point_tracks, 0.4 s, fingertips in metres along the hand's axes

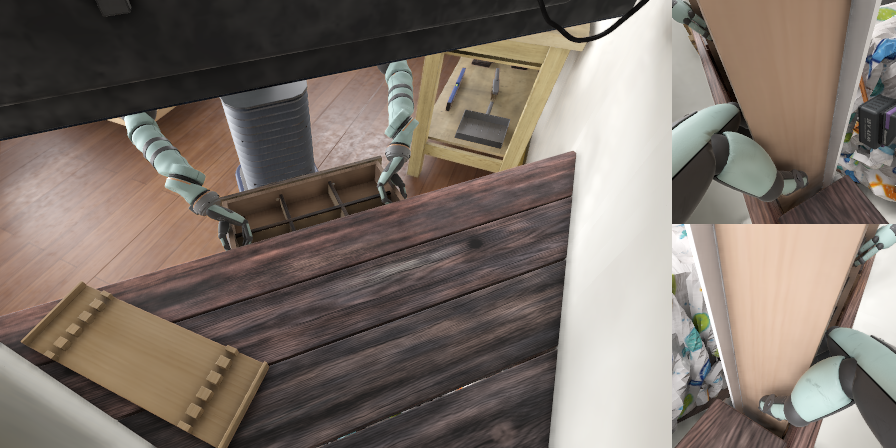R -234 64 847, 14 98 -13, 98 -11 18, 12, tips 13 26 105, 19 50 106, 5 51 106. L 165 -52 929, 45 89 -6, 88 -43 20, 12, tips 13 -27 105, 20 -51 105, 3 -52 105. Base. Camera 1452, -3 -65 -76
0: (230.5, 200.5, 0.862)
1: (228.6, 251.1, 0.844)
2: (242.6, 249.4, 0.849)
3 thumb: (0.013, 0.026, 0.105)
4 index: (0.019, 0.050, 0.106)
5 middle: (0.005, 0.051, 0.106)
10: (377.6, 161.8, 0.936)
11: (404.1, 200.1, 0.933)
12: (393.7, 205.4, 0.926)
13 thumb: (0.013, -0.027, 0.105)
14 index: (0.020, -0.051, 0.105)
15 middle: (0.003, -0.052, 0.105)
base: (0.000, 0.000, 0.000)

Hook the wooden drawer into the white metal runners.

0: (230.4, 200.6, 0.862)
1: (224.7, 251.7, 0.842)
2: (246.2, 249.0, 0.851)
3 thumb: (0.012, 0.019, 0.104)
4 index: (0.018, 0.059, 0.105)
5 middle: (0.004, 0.061, 0.105)
10: (377.6, 162.0, 0.936)
11: (407.5, 198.6, 0.935)
12: (390.5, 207.2, 0.924)
13 thumb: (0.012, -0.014, 0.104)
14 index: (0.018, -0.059, 0.105)
15 middle: (0.003, -0.059, 0.105)
